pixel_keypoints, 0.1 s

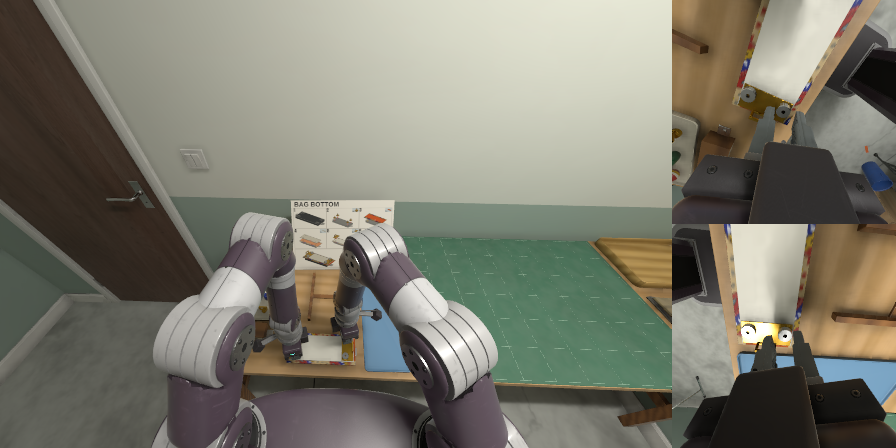R 31 361 794, 0 73 68, -24 -66 71, 25. L -126 392 760, 0 73 69, 22 67 -71, 25. Base. Camera 879, 0 -72 -69

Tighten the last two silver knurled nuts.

R510638500 L454663501460698501458676501 B500500500
